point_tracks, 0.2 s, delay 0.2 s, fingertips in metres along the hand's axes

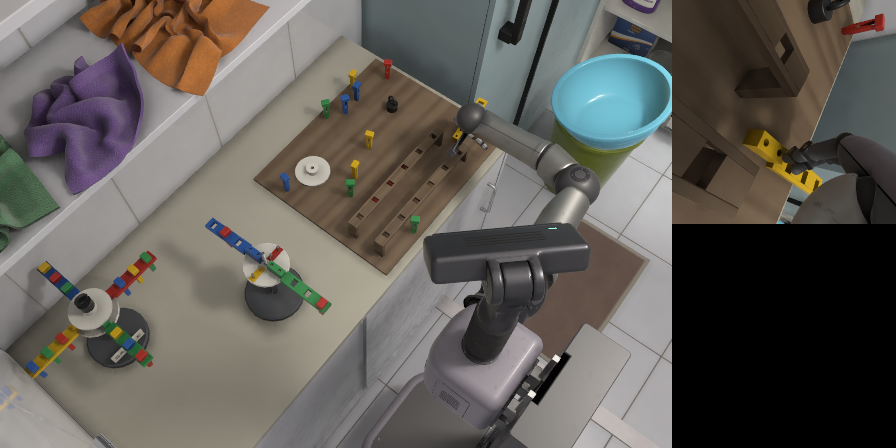R 357 -230 1754, 53 40 75, -41 -66 63, 81, tips 12 -11 103, 20 89 104, 5 90 106, -8 34 55. Base. Camera 2282, -4 -47 -88
0: (454.3, 110.0, 1.664)
1: (483.2, 145.5, 1.722)
2: (462.5, 123.2, 1.786)
3 thumb: (0.012, -0.011, 0.103)
4 index: (0.020, 0.089, 0.104)
5 middle: (0.005, 0.090, 0.106)
6 ring: (-0.008, 0.034, 0.055)
base: (0.000, 0.000, 0.000)

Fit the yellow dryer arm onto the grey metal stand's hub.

0: (455.2, 104.0, 1.644)
1: (484.6, 140.1, 1.702)
2: (463.5, 117.8, 1.766)
